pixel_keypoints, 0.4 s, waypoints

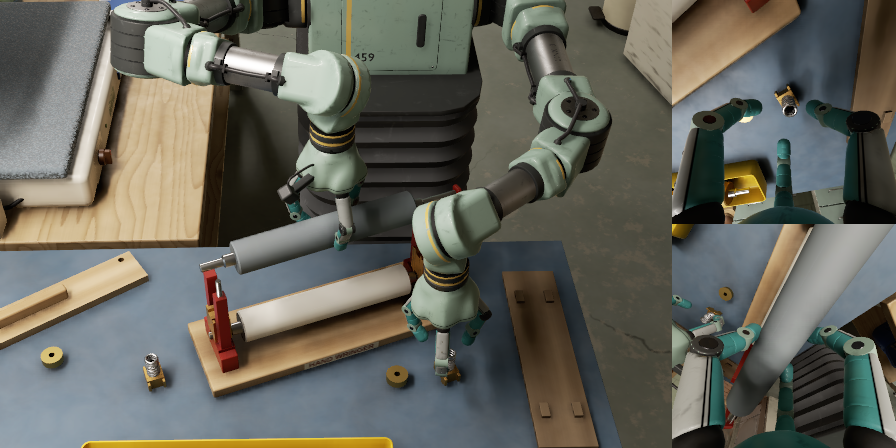R -7 0 1366, -2 73 68, -36 -64 68, 55, tips 0 -37 148, 28 20 146, -29 21 146. L 155 175 1385, 6 71 70, 93 -30 22, 58, tips 0 37 147, 32 -18 146, -32 -19 146. Base. Camera 1148, 1 -73 -68

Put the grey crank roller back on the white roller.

R495443531500557532487516524t500523493i498487497m507482495 L608597500629667500583692501t500500500i500500500m500500500 B500500500
